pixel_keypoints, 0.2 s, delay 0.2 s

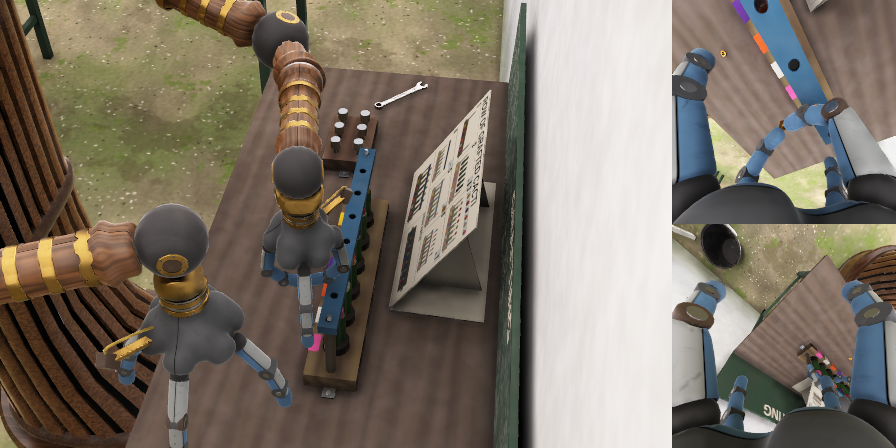R -178 218 1128, 2 71 71, 17 -70 69, 195, tips 0 -110 179, 109 0 179, 0 109 179, -109 0 179. L -54 106 1494, 2 66 75, 100 -5 2, 7, tips 0 14 162, 121 0 174, 0 -13 162, -120 0 174. Base. Camera 1328, -2 -71 -71

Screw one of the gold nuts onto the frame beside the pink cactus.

R356658500345844500389646500 L481543461490604465479609463t500497498i500500500m500503499r500500500
